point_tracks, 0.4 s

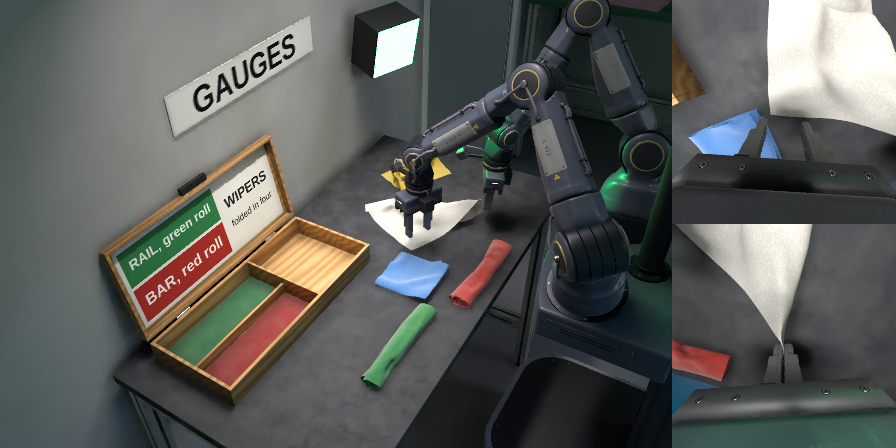R 400 -53 1665, -2 78 63, 16 -62 77, 2. L 209 11 1598, 7 79 61, 86 -35 36, 45. Base. Camera 1068, -7 -79 -62
0: (494.1, 165.3, 1.590)
1: (486.0, 205.5, 1.657)
2: (485.8, 200.6, 1.674)
10: (417.8, 188.5, 1.525)
11: (427.4, 222.8, 1.610)
12: (406.6, 231.9, 1.586)
base: (0.000, 0.000, 0.000)

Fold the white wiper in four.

0: (494.1, 165.3, 1.589)
1: (486.0, 205.3, 1.658)
2: (485.8, 200.8, 1.673)
10: (418.6, 188.5, 1.533)
11: (427.9, 222.6, 1.618)
12: (407.5, 231.8, 1.594)
